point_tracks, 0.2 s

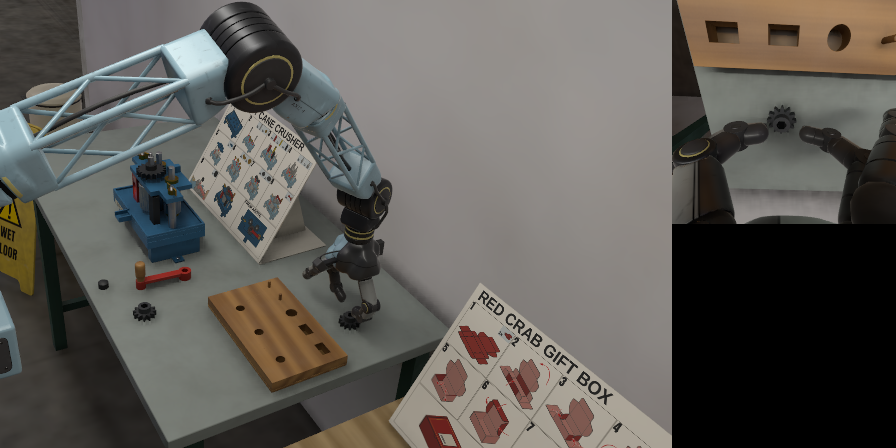R 27 176 1508, -10 85 52, -53 -48 70, 37, tips 0 -31 158, 30 125 157, 0 29 160, -30 125 157. Base. Camera 973, 10 -85 -52
0: (354.3, 259.1, 1.446)
1: (355.2, 313.4, 1.488)
2: (340.5, 298.1, 1.528)
3: (0.000, -0.031, 0.158)
4: (0.030, 0.125, 0.157)
5: (0.000, 0.029, 0.160)
6: (-0.030, 0.125, 0.157)
base: (0.000, 0.000, 0.000)

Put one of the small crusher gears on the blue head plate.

0: (355.9, 263.8, 1.449)
1: (357.2, 317.9, 1.491)
2: (342.5, 302.5, 1.531)
5: (0.000, 0.030, 0.160)
6: (-0.030, 0.124, 0.157)
